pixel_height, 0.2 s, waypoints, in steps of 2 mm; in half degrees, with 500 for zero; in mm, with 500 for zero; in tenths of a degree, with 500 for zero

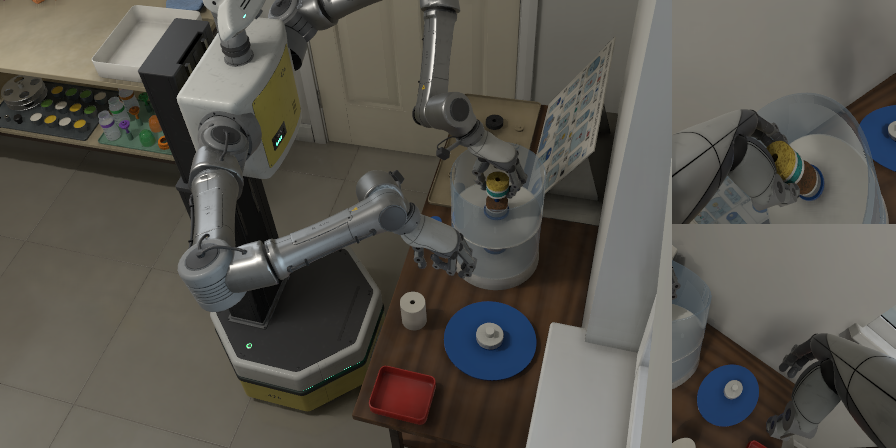R 45 1282 941, 0 100 0, 95 0 -32, 66, tips 12 10 134, 26 92 136, 7 91 135, -11 44 71. L 190 1369 1209, 2 100 -1, -95 2 32, 42, tips 14 -20 134, 26 -79 135, 7 -78 135, -11 -46 60. Base. Camera 2382, -10 76 64, 99 13 0

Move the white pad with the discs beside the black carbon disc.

R442264550500500500501t500500500i500500500m500500500r500500500 L497186508500500500486t501489498i498506499m500504499r500501501 B500500500
